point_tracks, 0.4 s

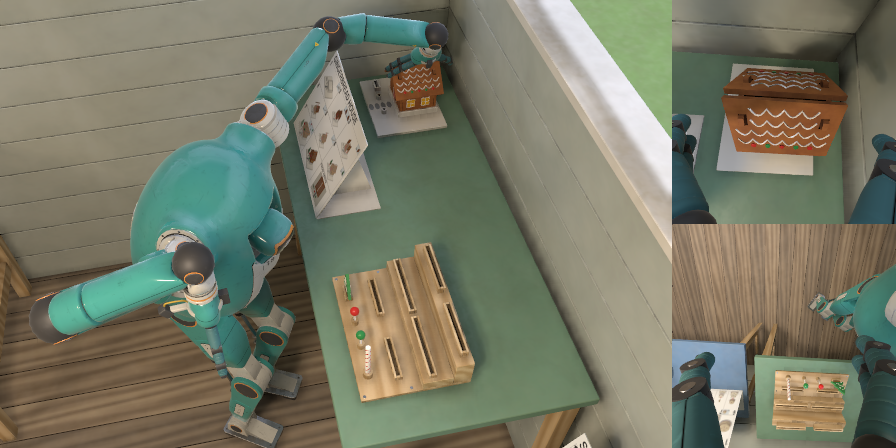R -239 219 1400, 2 65 76, -30 -72 62, 126, tips 0 -84 140, 12 83 141, -12 83 141. L 258 -483 2219, -8 17 98, 98 -17 11, 126, tips 0 98 129, 12 -98 132, -12 -98 132. Base. Camera 2422, -3 -64 -76
0: (203.1, 299.9, 1.309)
1: (220.6, 366.1, 1.355)
2: (205.8, 304.9, 1.446)
3: (0.000, -0.084, 0.140)
4: (0.012, 0.083, 0.141)
5: (-0.012, 0.083, 0.141)
10: (425.9, 51.7, 2.101)
11: (440.6, 64.0, 2.227)
12: (395.1, 70.9, 2.211)
13: (0.000, 0.098, 0.129)
14: (0.012, -0.098, 0.132)
15: (-0.012, -0.098, 0.132)
base: (0.000, 0.000, 0.000)

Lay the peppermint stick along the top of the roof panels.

0: (203.1, 299.9, 1.309)
1: (220.6, 366.0, 1.355)
2: (205.8, 304.9, 1.446)
10: (429.1, 55.7, 2.090)
11: (444.3, 67.3, 2.215)
12: (398.4, 73.5, 2.202)
13: (0.000, 0.087, 0.138)
14: (0.012, -0.087, 0.138)
15: (-0.012, -0.088, 0.137)
